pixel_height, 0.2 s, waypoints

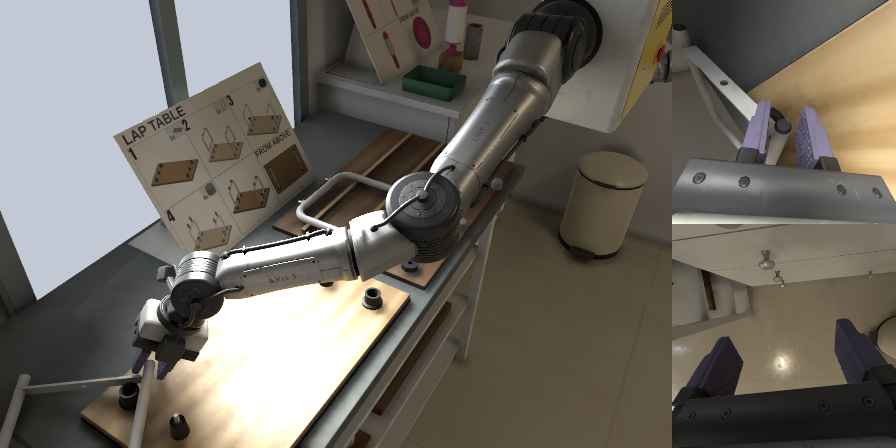R 569 756 1520, -38 91 20, 46 0 89, 94. L -277 704 587, -53 84 -10, 83 54 15, 28. Base. Camera 760, 0 60 80, 100 -1 0

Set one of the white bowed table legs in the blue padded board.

R531119004 L149364050500500500500
